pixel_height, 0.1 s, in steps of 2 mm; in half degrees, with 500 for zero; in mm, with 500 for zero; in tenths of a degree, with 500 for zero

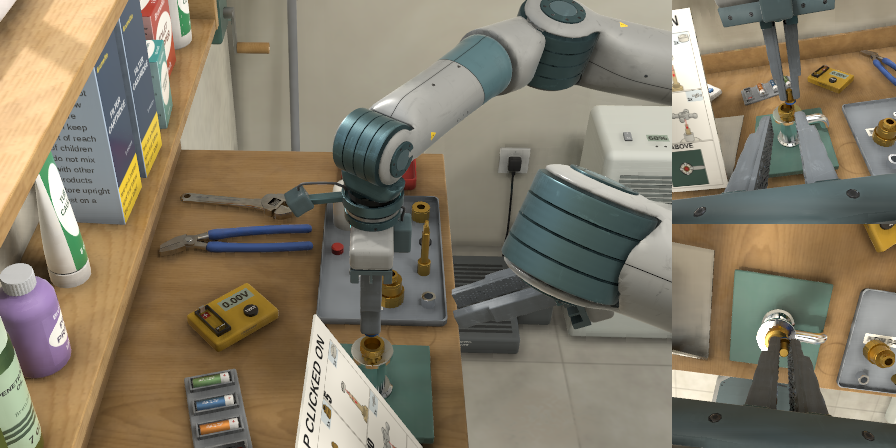R 35 800 809, 0 100 1, 4 -1 100, 10. L 149 765 794, -91 42 4, 4 0 100, 26. Base. Camera 1775, -1 62 78, 100 1 0

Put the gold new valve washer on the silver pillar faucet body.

R371327485500500500490 L464305505500500500500 B500500500
